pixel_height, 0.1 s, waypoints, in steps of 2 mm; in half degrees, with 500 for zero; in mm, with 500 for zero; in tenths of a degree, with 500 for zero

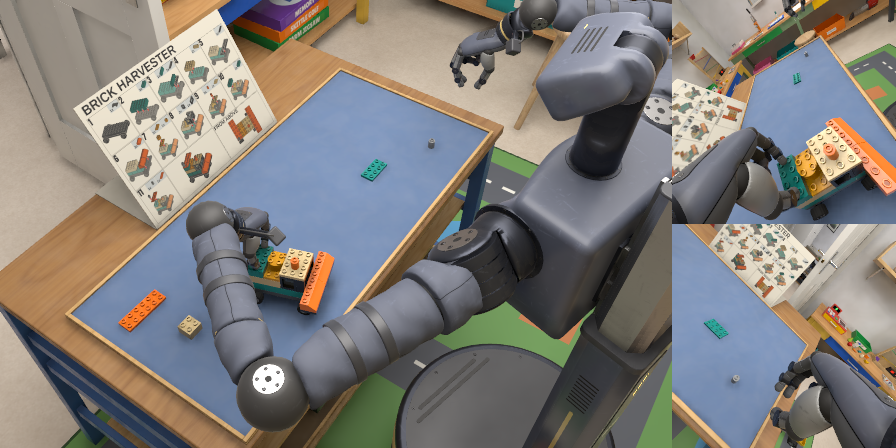R 296 947 1225, 0 100 0, -91 0 41, 19, tips 15 30 124, 24 64 125, 6 64 125, -10 40 66, -21 39 60. L -146 1005 786, 6 100 -2, -27 0 -96, 20, tips 15 -25 124, 15 -74 125, 6 -45 63, -10 -43 57, -22 -42 51. Base. Camera 1859, 0 76 65, 100 0 0

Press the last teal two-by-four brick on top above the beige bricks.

R469081456500500500499t500500500i500499500m500499500r500500500l501500499 L259253426500500500486t500491498i501509499m500500501r500500500l500500500 B500500500
